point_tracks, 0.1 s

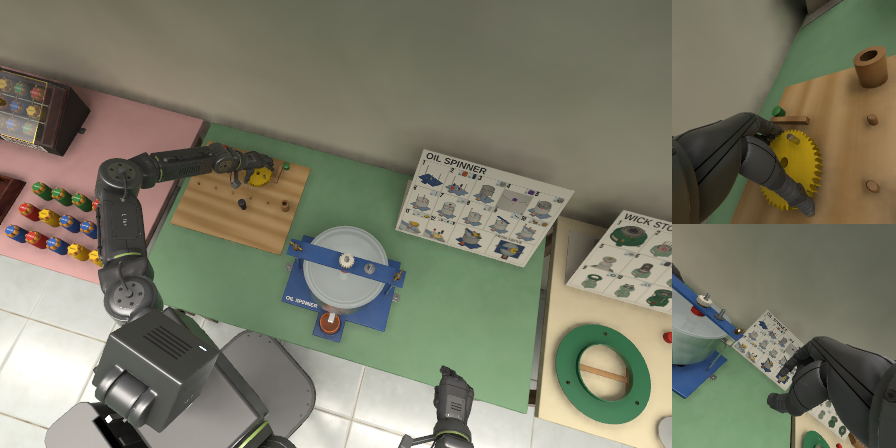R 216 323 856, 6 3 100, 27 -96 2, 15, tips 12 20 104, 13 59 106, 5 37 62, -8 34 55, -18 33 50. L -255 -165 1376, -4 35 94, -85 48 -22, 81, tips 13 10 103, 18 -87 105, 3 -86 105, -10 -84 102, -24 -84 88. Base. Camera 2055, 3 -36 -93
0: (452.5, 402.6, 0.736)
1: (437.3, 387.6, 0.856)
2: (441.9, 371.2, 0.856)
3: (0.012, 0.020, 0.104)
4: (0.013, 0.059, 0.106)
5: (0.005, 0.037, 0.062)
6: (-0.008, 0.034, 0.055)
7: (-0.018, 0.033, 0.050)
10: (252.8, 155.1, 1.264)
11: (244.5, 180.4, 1.365)
12: (271.5, 166.5, 1.387)
13: (0.013, 0.010, 0.103)
14: (0.018, -0.087, 0.105)
15: (0.003, -0.086, 0.105)
16: (-0.010, -0.084, 0.102)
17: (-0.024, -0.084, 0.088)
base: (0.000, 0.000, 0.000)

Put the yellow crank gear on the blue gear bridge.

0: (452.5, 402.5, 0.736)
1: (437.3, 387.5, 0.856)
2: (441.8, 371.2, 0.856)
4: (0.013, 0.059, 0.105)
7: (-0.018, 0.033, 0.049)
10: (252.8, 155.2, 1.264)
11: (246.3, 179.5, 1.367)
12: (269.8, 167.4, 1.386)
13: (0.013, -0.001, 0.106)
14: (0.018, -0.081, 0.107)
15: (0.003, -0.083, 0.105)
16: (-0.010, -0.083, 0.102)
17: (-0.024, -0.081, 0.089)
